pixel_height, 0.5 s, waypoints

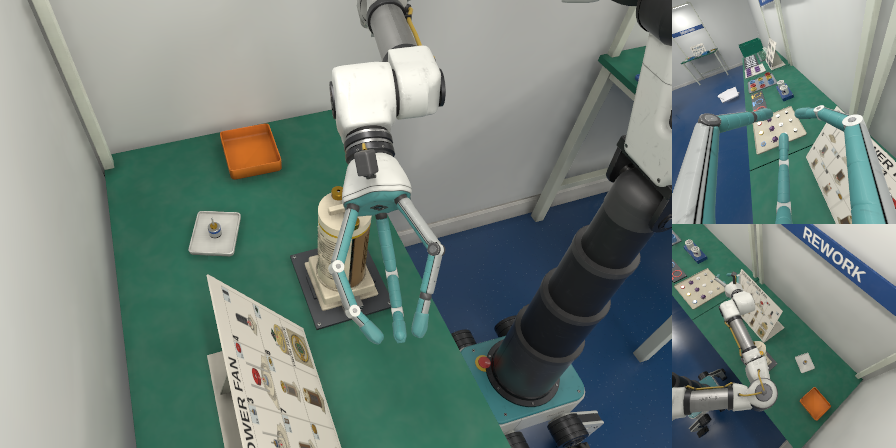R 83 535 284, 14 38 -91, -73 66 17, 37, tips 0 -25 199, 22 12 199, -22 12 199. Base. Camera 979, 2 78 63, 100 -3 0

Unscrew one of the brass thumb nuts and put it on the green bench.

R380267362555478522499t500501500i501500500m499500500 B500500500
